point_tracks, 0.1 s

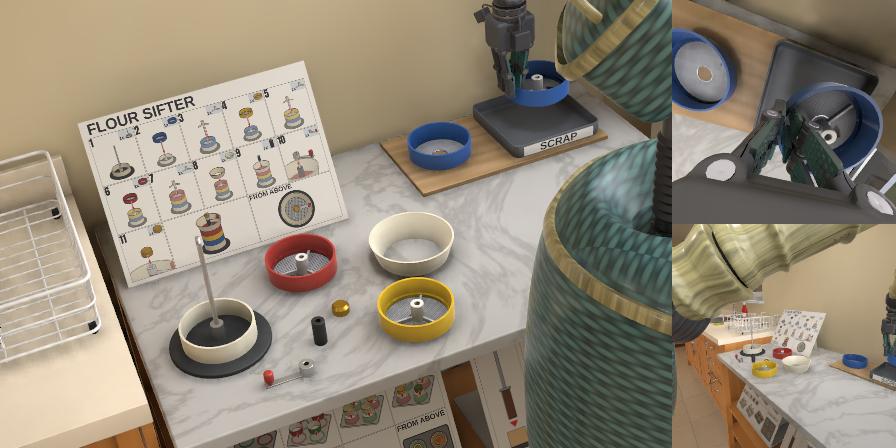R 340 -272 2172, 11 80 59, 92 -31 24, 8. Camera 1208, -11 -81 -58
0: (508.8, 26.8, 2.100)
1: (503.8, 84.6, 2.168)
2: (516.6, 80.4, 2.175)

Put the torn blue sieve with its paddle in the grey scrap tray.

0: (508.6, 26.8, 2.100)
1: (505.3, 84.0, 2.169)
2: (514.6, 81.1, 2.174)
